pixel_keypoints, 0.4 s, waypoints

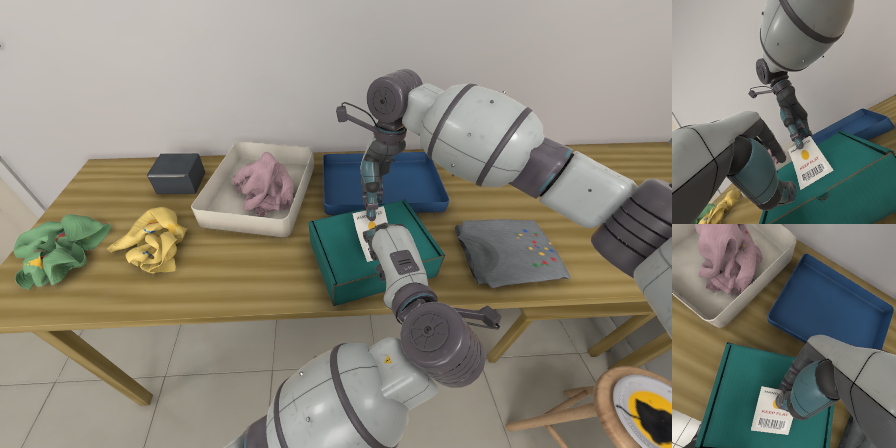R 79 -26 731, -5 100 6, 1 -6 100, 0, tips 21 50 153, 25 66 154, 8 56 78. L 83 60 629, -19 12 97, 23 97 -8, 20, tips 21 -30 153, 22 -86 154, 9 -54 93. Base. Head -5 46. Camera 1435, 0 -70 -72

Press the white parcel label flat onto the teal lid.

R535409526532486521531486530t501508497i502493497m500499500 L575520560553538549549515548t500495500i501505500m500500500 B500500500 E501500
